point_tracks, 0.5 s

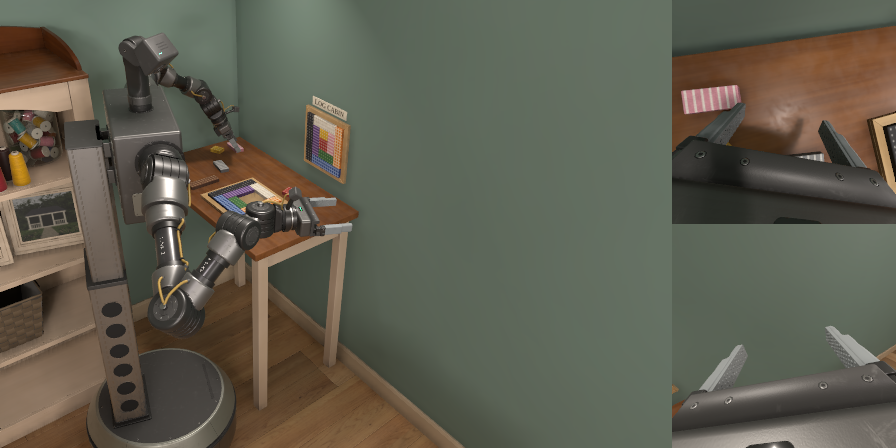R 8 -25 1511, 93 -7 35, 33 56 -76, 110. L -440 -350 2587, 41 70 59, 29 51 -81, 103. Base. Camera 1224, 7 -84 -54
0: (293.3, 216.4, 1.469)
1: (330.0, 200.0, 1.560)
2: (346.8, 227.6, 1.461)
10: (220.5, 121.6, 2.517)
11: (237.0, 149.1, 2.537)
12: (232.8, 137.9, 2.637)
base: (0.000, 0.000, 0.000)

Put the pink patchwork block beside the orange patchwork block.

0: (293.5, 216.5, 1.469)
1: (330.2, 200.1, 1.560)
2: (346.9, 227.8, 1.461)
10: (220.7, 117.5, 2.607)
11: (240.9, 141.0, 2.654)
12: (227.6, 130.6, 2.737)
